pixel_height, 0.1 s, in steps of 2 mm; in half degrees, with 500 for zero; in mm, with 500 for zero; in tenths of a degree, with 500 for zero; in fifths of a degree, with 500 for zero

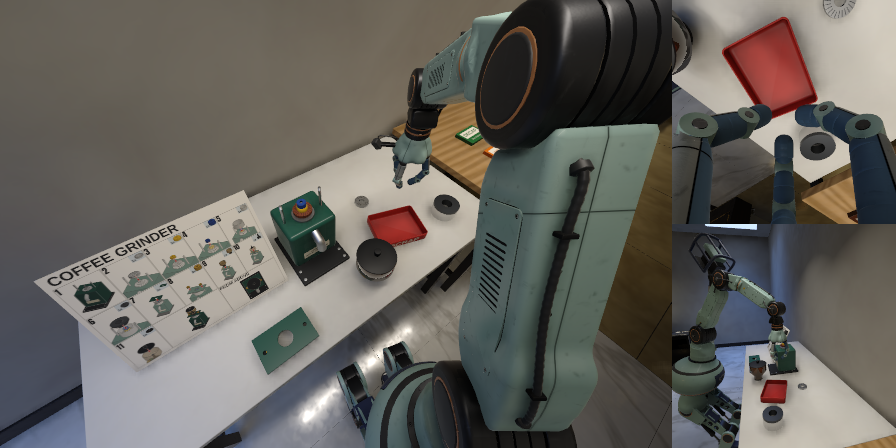R 192 486 518, 1 100 1, 61 -1 80, 24, tips 0 -21 145, 17 10 145, -17 10 144. Base. Head -22 53. Camera 1452, 0 80 60, 100 0 0

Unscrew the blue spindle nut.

R388176496500531501505t500495502i505503502m495503502 B500500500
